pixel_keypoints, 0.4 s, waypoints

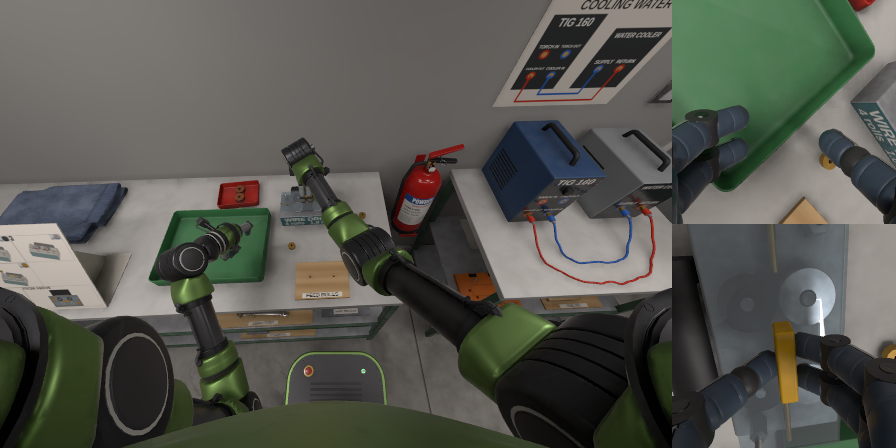R -105 -101 897, 1 64 77, 7 77 -64, 6, tips 0 -11 145, 12 12 146, -12 12 147. L -290 50 740, -8 10 99, 65 -75 13, 45, tips 0 32 145, 12 -31 147, -12 -30 146. Base. Head 0 57. Camera 1661, 0 -54 -84

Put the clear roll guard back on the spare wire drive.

R467418503470455499470460506t500518490i500484492m500483492 L390520504411513502398533504t500498500i500503500m500502500 B500499500 E499499
